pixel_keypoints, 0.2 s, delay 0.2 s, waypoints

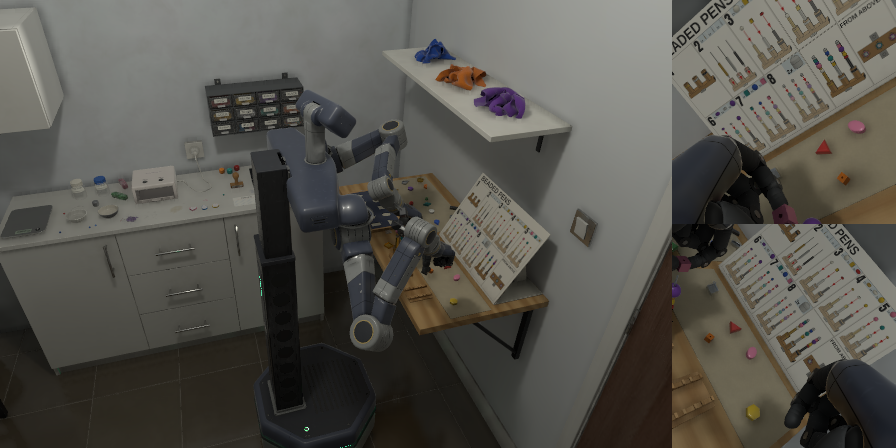R 295 139 1550, 0 82 57, 70 -41 59, 13, tips 17 27 106, 18 66 108, 6 43 74, -10 40 66, -21 39 59. L 252 39 1754, 0 82 57, -92 23 -33, 3, tips 18 -34 106, 19 -58 108, 6 -45 65, -10 -42 58, -22 -41 53. Base. Camera 2062, 0 -82 -57

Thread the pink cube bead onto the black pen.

R599519500592570500598563500i500500500m500500500r500500500l500500500 L574473502570517503573515501t501497499i500503498m500500500r500500500l500500500 B500500500
